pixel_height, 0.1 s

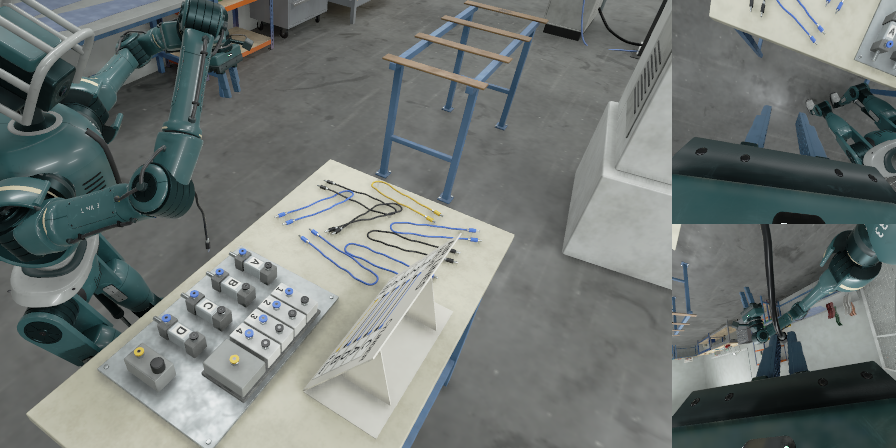R -283 427 1020, -36 56 75, -90 1 -43, 11. L -264 698 1367, 18 98 -9, -45 0 -89, 35. Base. Camera 1038, 4 66 75, 100 -6 0

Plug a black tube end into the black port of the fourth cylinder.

R187046610500500500489 L231090339500500500500 B516522484
